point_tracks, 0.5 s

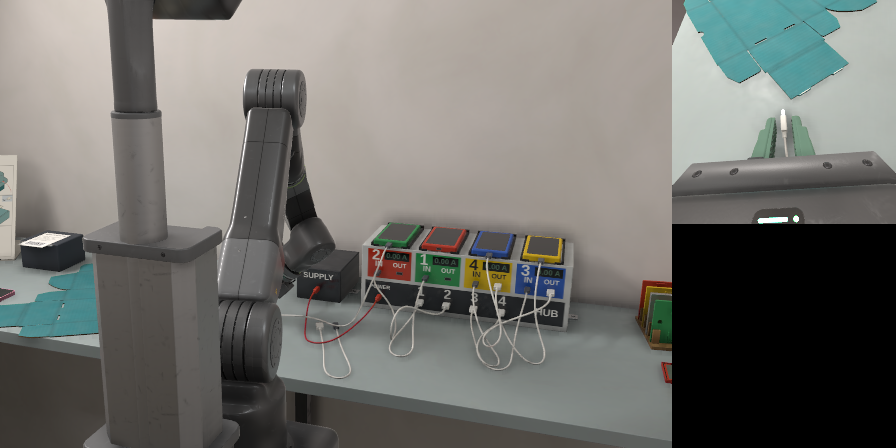R -202 173 1627, -69 61 39, 30 -25 92, 19. Base. Camera 641, 1 -96 -27
0: (280.2, 269.3, 1.580)
1: (240.8, 303.8, 1.609)
2: (248.1, 297.6, 1.645)
base: (0.000, 0.000, 0.000)

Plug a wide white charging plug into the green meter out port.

0: (278.5, 277.7, 1.587)
1: (241.0, 310.2, 1.625)
2: (244.7, 306.9, 1.644)
